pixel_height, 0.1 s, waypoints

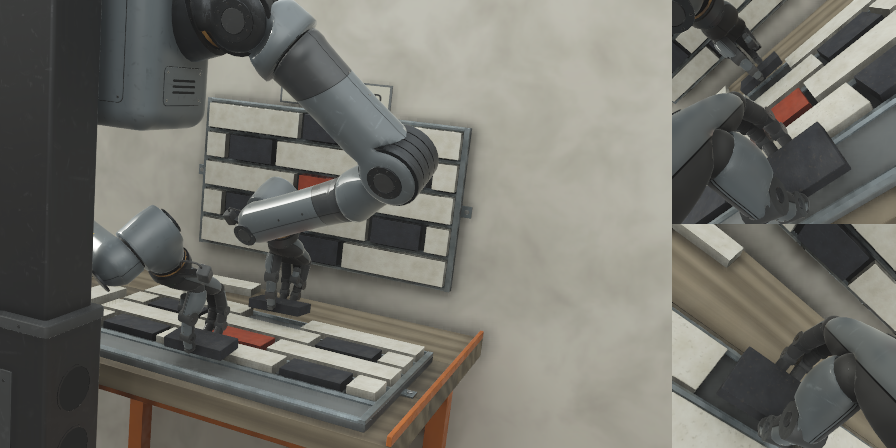R -66 435 1429, -3 100 -9, 41 10 91, 48, tips 17 14 124, 26 79 125, 6 79 124, -14 43 56. L -175 435 1187, 4 99 9, -40 10 -91, 49, tips 16 -14 124, 26 -79 125, 6 -79 125, -14 -43 56. Base. Camera 489, 2 19 98, 100 -10 0

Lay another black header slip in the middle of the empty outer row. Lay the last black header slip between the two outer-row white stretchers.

R277298052500500500485t502523496i499488498m500489497r500500501 L200336053499501500485t502478496i499511498m500509498r500500500 B500500500
